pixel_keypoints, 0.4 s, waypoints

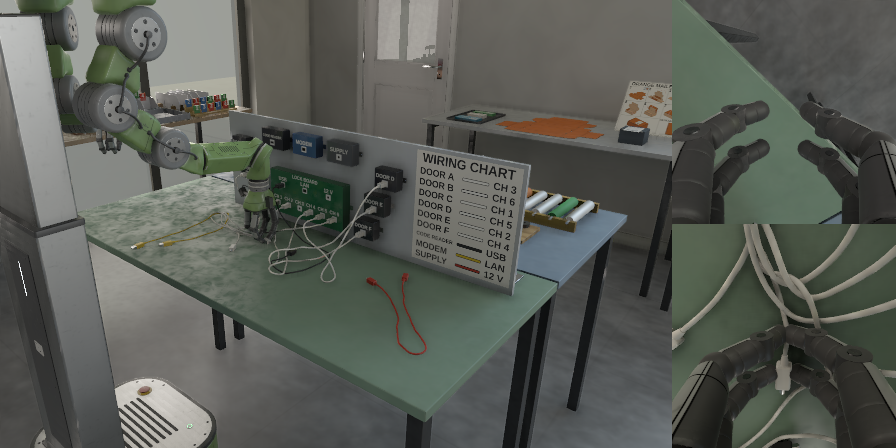R -224 36 1649, 0 92 38, 67 -28 69, 0, tips 19 -3 147, 18 7 147, -18 11 146, -18 -13 146. L -797 -268 1950, 1 93 37, -6 -37 93, 24, tips 19 20 147, 18 -20 147, -18 -20 147, -18 21 147. Base. Camera 665, 0 -93 -37

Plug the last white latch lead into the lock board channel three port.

R420456492420515492426512492t500534474i500453460m500455465r500544467 L271336500278383502274389497t500501500i500500500m500500501r500500500 B500500500
